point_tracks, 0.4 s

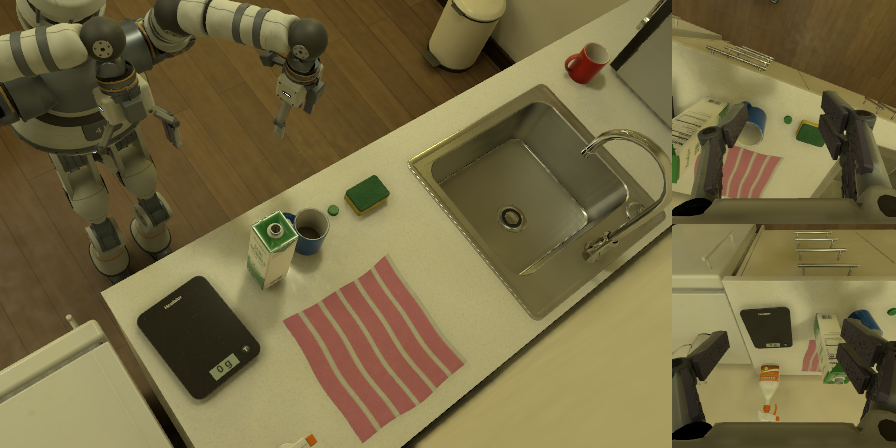R -353 -129 1115, 5 70 71, 80 -46 39, 109. L -90 -217 1232, -18 42 89, 53 -72 45, 76. Camera 1284, 18 -42 -89
0: (123.5, 98.0, 1.030)
1: (110.2, 168.1, 1.090)
2: (174.8, 138.8, 1.141)
10: (298.6, 79.2, 1.126)
11: (304.0, 101.6, 1.254)
12: (277.2, 131.7, 1.211)

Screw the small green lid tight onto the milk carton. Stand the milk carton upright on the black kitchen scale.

0: (169.0, 119.3, 1.133)
1: (166.8, 191.5, 1.150)
2: (224.3, 163.0, 1.199)
10: (329.2, 128.4, 1.201)
11: (322.4, 145.7, 1.324)
12: (317.0, 173.8, 1.292)
